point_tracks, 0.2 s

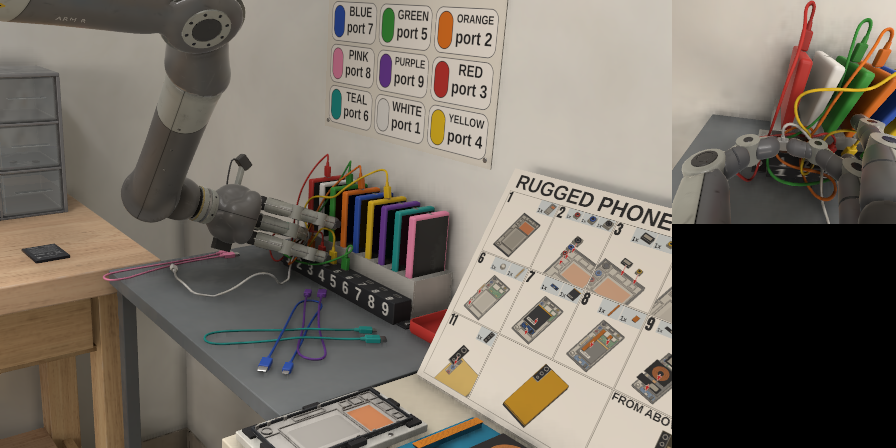R -72 14 1364, 79 24 56, 55 12 -83, 7, tips 0 -17 159, 30 95 176, 0 13 160, -30 95 176. Base. Camera 473, 4 -96 -29
0: (237.7, 214.4, 1.297)
1: (291.4, 230.0, 1.375)
2: (299.0, 232.0, 1.353)
3: (0.000, -0.017, 0.159)
4: (0.030, 0.095, 0.176)
5: (0.000, 0.013, 0.160)
6: (-0.030, 0.095, 0.176)
base: (0.000, 0.000, 0.000)

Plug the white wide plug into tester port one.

0: (239.9, 218.1, 1.294)
1: (293.1, 233.1, 1.373)
2: (299.1, 234.5, 1.357)
3: (0.000, 0.000, 0.148)
4: (0.030, 0.094, 0.176)
5: (0.000, -0.013, 0.143)
